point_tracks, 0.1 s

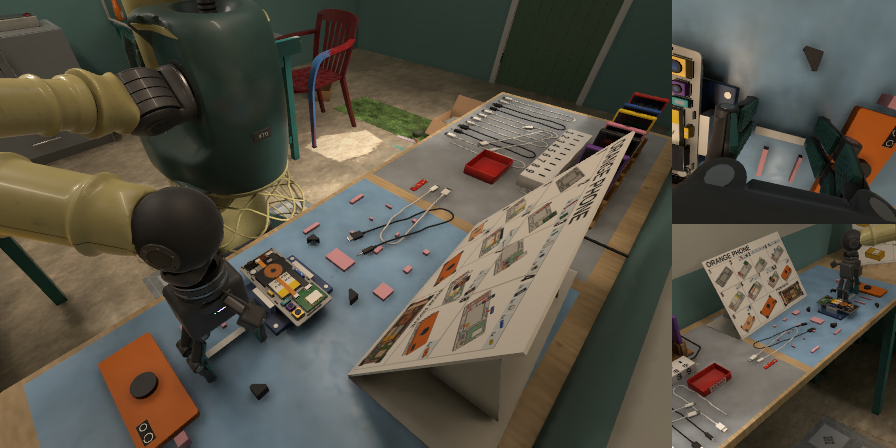R -157 177 495, 1 75 67, -71 47 -52, 73. Base. Camera 480, -1 -74 -67
0: (206.8, 293.5, 0.415)
1: (254.8, 323.0, 0.519)
2: (199.0, 364.5, 0.471)
base: (0.000, 0.000, 0.000)

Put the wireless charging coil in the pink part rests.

0: (206.6, 292.5, 0.414)
1: (256.2, 321.1, 0.519)
2: (196.8, 365.2, 0.468)
